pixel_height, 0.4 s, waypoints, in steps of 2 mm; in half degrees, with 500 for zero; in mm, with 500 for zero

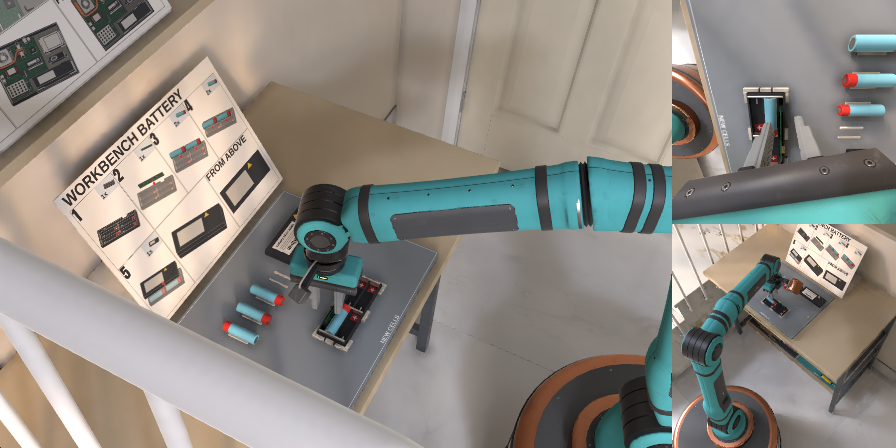R -18 1059 724, 0 100 0, -97 0 26, 30. Camera 1940, 0 76 65, 100 0 0

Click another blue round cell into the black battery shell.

R287288442500406500500
